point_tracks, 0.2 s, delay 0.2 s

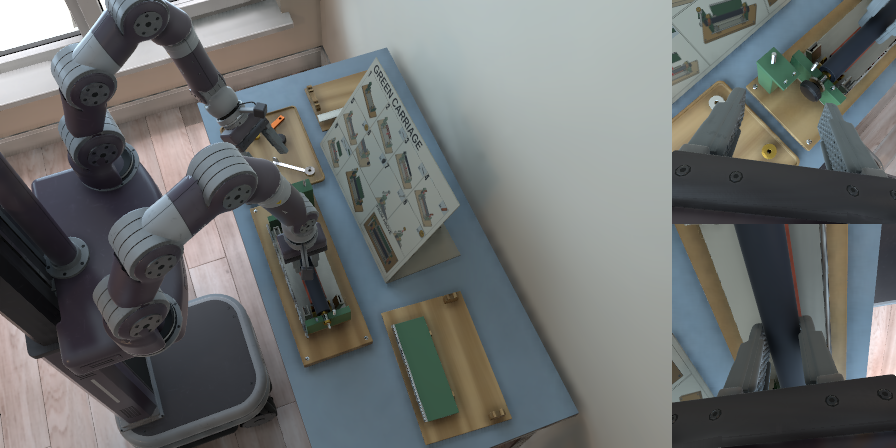R -68 85 1536, 2 47 88, -94 31 -14, 30. L -146 -142 1565, 55 67 50, -55 74 -39, 70. Base. Camera 1474, -2 -47 -88
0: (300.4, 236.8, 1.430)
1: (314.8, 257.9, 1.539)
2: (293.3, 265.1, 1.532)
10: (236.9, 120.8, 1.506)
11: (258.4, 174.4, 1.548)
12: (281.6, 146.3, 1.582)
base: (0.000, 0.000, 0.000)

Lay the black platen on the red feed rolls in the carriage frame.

0: (300.4, 236.5, 1.428)
1: (317.8, 256.4, 1.538)
2: (289.9, 265.8, 1.529)
10: (226.9, 113.4, 1.511)
11: (251.2, 168.6, 1.551)
12: (274.3, 130.7, 1.599)
